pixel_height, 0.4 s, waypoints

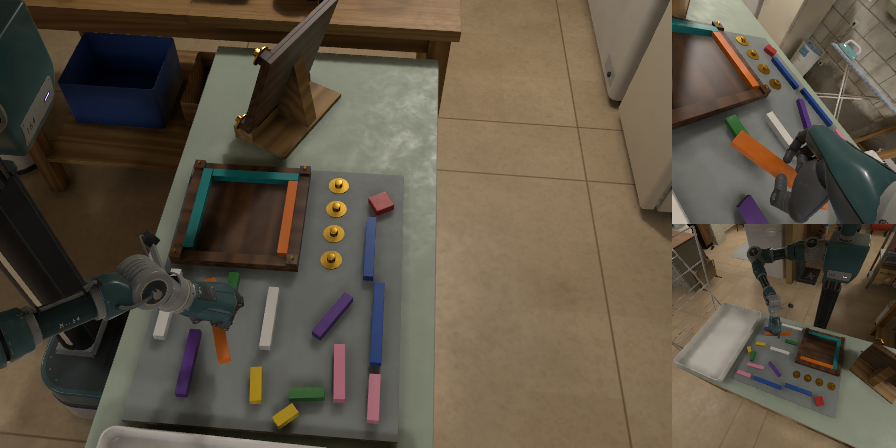R -229 1064 559, -7 100 -2, 95 7 30, 8, tips 18 30 107, 18 62 108, 7 45 63, -10 41 57, -22 41 51. Base. Camera 1144, 0 81 59, 100 1 0

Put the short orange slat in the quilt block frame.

R220291080501464501492t500509495i502490495m500500500r500502499l501499500 B500500500
